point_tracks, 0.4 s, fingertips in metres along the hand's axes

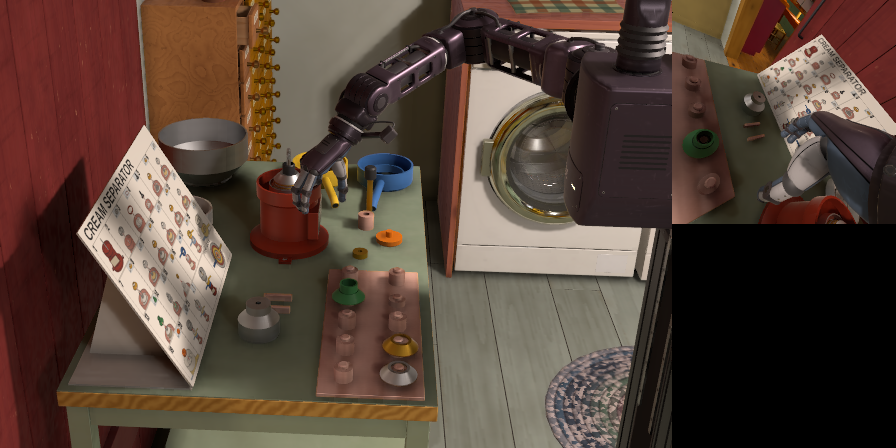R -23 -40 1706, -2 89 45, -83 23 -50, 68, tips 13 -1 105, 20 80 105, 5 80 106, -8 33 54, -18 33 49. Base. Camera 892, 2 -89 -45
0: (322.9, 136.9, 1.653)
1: (342.5, 195.0, 1.729)
2: (300.5, 206.0, 1.684)
3 thumb: (0.013, -0.001, 0.105)
4 index: (0.020, 0.080, 0.105)
5 middle: (0.005, 0.080, 0.106)
6 ring: (-0.008, 0.033, 0.054)
7 little: (-0.018, 0.033, 0.049)
base: (0.000, 0.000, 0.000)

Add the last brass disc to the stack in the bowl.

0: (351.4, 178.2, 1.589)
1: (369.9, 236.2, 1.666)
2: (328.1, 249.7, 1.619)
6 ring: (-0.008, 0.034, 0.055)
7 little: (-0.018, 0.033, 0.050)
